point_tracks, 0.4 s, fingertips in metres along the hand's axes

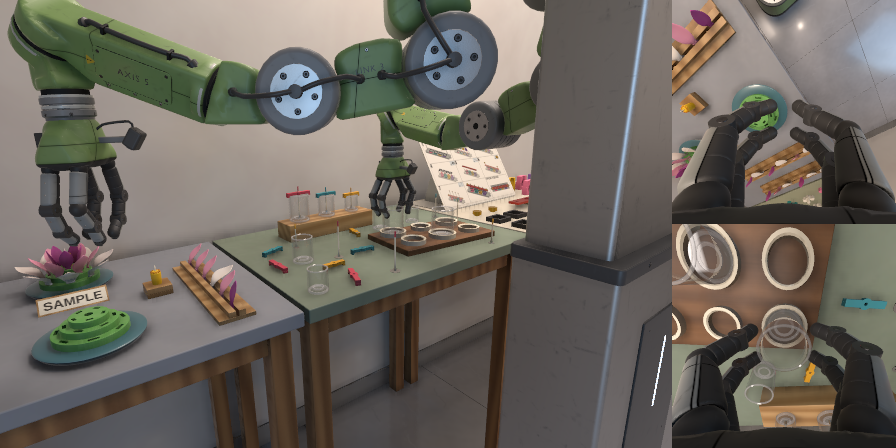R 159 -38 1140, 4 97 25, -84 17 -52, 57, tips 19 -36 146, 18 37 146, -18 37 146, -18 -36 146. L -331 11 559, 4 97 25, -5 26 -97, 16, tips 18 16 146, 18 -16 146, -18 -16 146, -18 16 146. Base. Camera 1149, -4 -97 -26
0: (391.8, 166.1, 1.110)
1: (402.6, 207.2, 1.160)
2: (381.3, 211.5, 1.120)
3 thumb: (0.019, -0.036, 0.146)
4 index: (0.018, 0.037, 0.146)
5 middle: (-0.018, 0.037, 0.146)
6 ring: (-0.018, -0.036, 0.146)
10: (74.7, 141.7, 0.528)
11: (84.0, 234.8, 0.542)
12: (100.1, 227.6, 0.576)
13 thumb: (0.018, 0.016, 0.146)
14 index: (0.018, -0.016, 0.146)
15 middle: (-0.018, -0.016, 0.146)
16 ring: (-0.018, 0.016, 0.146)
base: (0.000, 0.000, 0.000)

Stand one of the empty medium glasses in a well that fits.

0: (385.2, 154.2, 1.088)
1: (396.5, 196.4, 1.141)
2: (374.6, 200.7, 1.097)
3 thumb: (0.019, -0.037, 0.146)
4 index: (0.018, 0.038, 0.146)
5 middle: (-0.018, 0.039, 0.146)
6 ring: (-0.018, -0.039, 0.146)
10: (74.8, 141.6, 0.528)
11: (84.0, 234.8, 0.542)
12: (100.3, 227.5, 0.576)
